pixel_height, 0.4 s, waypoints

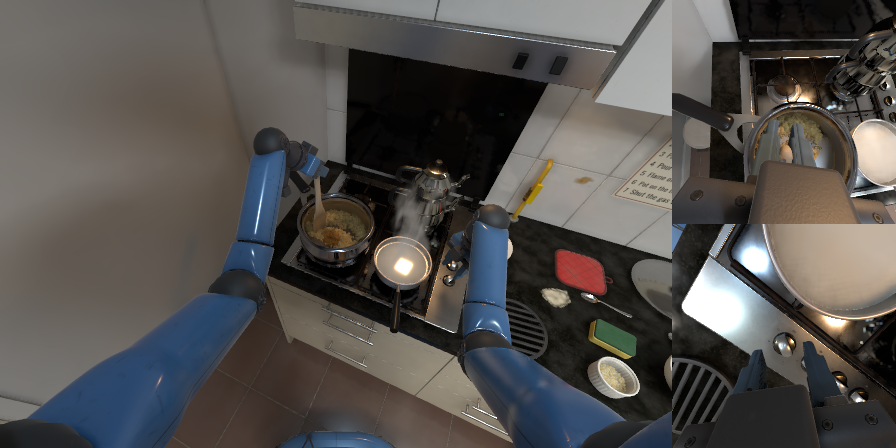R 346 756 464, -10 99 1, -41 -5 91, 42. L -42 546 657, 43 74 52, 77 0 -64, 14. Base. Head 0 50. Camera 911, 0 77 64, 100 0 0

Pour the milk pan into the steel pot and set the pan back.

R449267178501531516500 L327181365500500499487 B500500500 E501500
